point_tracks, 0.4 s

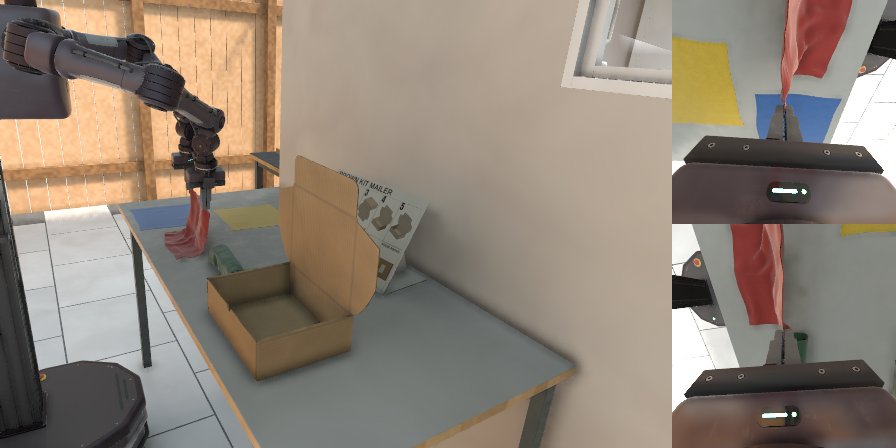R -415 -60 1520, -13 88 46, 88 -11 47, 2. L -524 -136 1708, -12 89 44, -88 11 -47, 2. Base. Camera 1461, 6 -94 -34
0: (204.8, 169.1, 1.465)
1: (201.2, 204.5, 1.515)
2: (208.0, 203.9, 1.526)
10: (187.9, 152.9, 1.656)
11: (185.4, 185.2, 1.703)
12: (191.7, 184.7, 1.713)
base: (0.000, 0.000, 0.000)

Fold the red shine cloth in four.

0: (215.1, 175.3, 1.488)
1: (211.5, 210.0, 1.538)
2: (217.7, 209.3, 1.548)
10: (197.3, 158.4, 1.678)
11: (194.8, 190.2, 1.725)
12: (200.5, 189.8, 1.735)
